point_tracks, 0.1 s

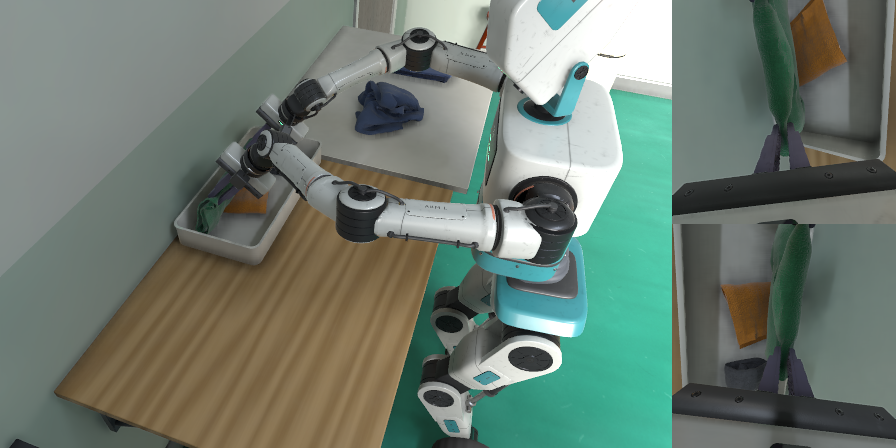R -224 -209 1425, -63 39 68, -71 -64 -29, 12. L -292 -68 1285, -63 38 68, 71 64 29, 13. Base. Camera 1788, 3 -71 -70
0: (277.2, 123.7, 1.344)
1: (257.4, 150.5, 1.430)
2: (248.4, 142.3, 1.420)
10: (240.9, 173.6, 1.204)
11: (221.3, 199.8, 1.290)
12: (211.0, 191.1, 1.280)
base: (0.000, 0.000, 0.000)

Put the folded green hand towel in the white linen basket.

0: (279.5, 126.2, 1.347)
1: (260.5, 153.4, 1.433)
2: (252.7, 146.8, 1.426)
10: (243.6, 176.9, 1.208)
11: (225.1, 203.7, 1.295)
12: (216.0, 196.4, 1.287)
